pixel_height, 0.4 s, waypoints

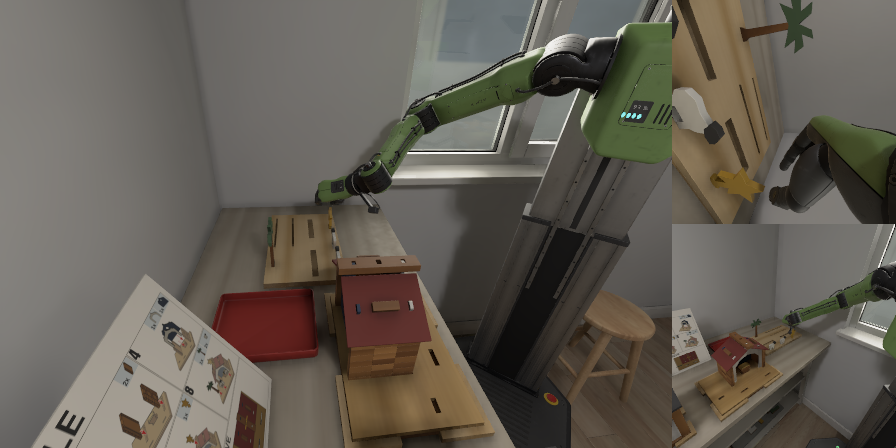R -16 419 869, -17 65 74, -98 -5 -18, 13, tips 15 26 124, 15 66 126, 6 43 74, -10 40 66. Base. Camera 536, 2 50 87, 100 -4 0

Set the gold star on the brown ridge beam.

R330201117505505497499t500501500i500500500m500500500r500500500 B500500500
